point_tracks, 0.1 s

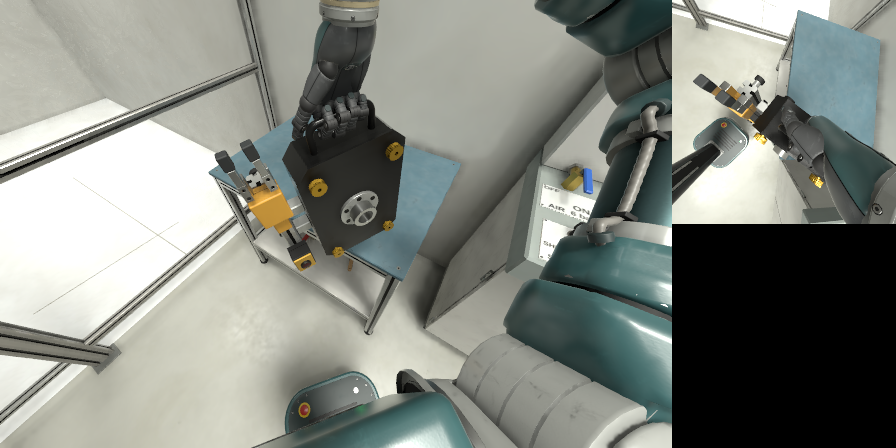R 10 -99 310, 25 92 31, -40 -19 90, 0, tips 55 100 78, 23 51 64, 5 47 59, -12 45 56, -28 42 59. Base. Head -17 52. Camera 1420, 0 -61 -79
0: (318.4, 51.1, 0.273)
1: (345.2, 150.5, 0.301)
2: (339.0, 151.9, 0.319)
3: (0.055, 0.100, 0.078)
4: (0.023, 0.051, 0.064)
5: (0.005, 0.047, 0.059)
6: (-0.012, 0.045, 0.056)
7: (-0.028, 0.042, 0.059)
base: (0.000, 0.000, 0.000)
head: (-0.295, 0.908)

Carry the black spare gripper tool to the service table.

0: (317.6, 33.4, 0.256)
1: (344.7, 141.4, 0.291)
2: (338.2, 142.4, 0.309)
4: (0.023, 0.051, 0.060)
5: (0.005, 0.048, 0.057)
6: (-0.012, 0.047, 0.054)
7: (-0.028, 0.042, 0.058)
base: (0.041, 0.023, -0.053)
